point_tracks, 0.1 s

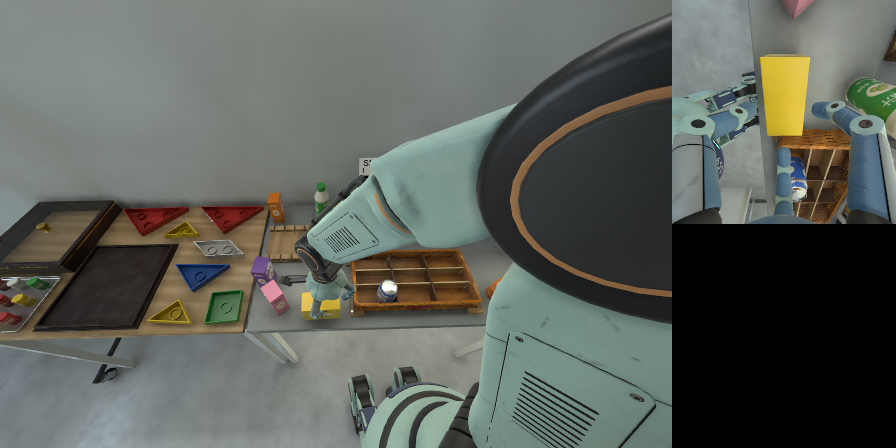R -21 194 594, 1 62 78, 45 -70 55, 71, tips 0 -44 146, 38 22 146, -37 22 146. Base. Camera 1490, 0 -63 -78
0: (324.7, 276.4, 0.500)
1: (318.5, 312.0, 0.568)
2: (334.6, 281.6, 0.619)
3: (0.000, -0.044, 0.146)
4: (0.038, 0.022, 0.146)
5: (-0.037, 0.022, 0.146)
base: (0.000, 0.000, 0.000)

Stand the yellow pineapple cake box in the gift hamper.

0: (324.8, 278.1, 0.507)
1: (318.7, 313.1, 0.575)
2: (334.6, 282.9, 0.626)
5: (-0.038, 0.022, 0.147)
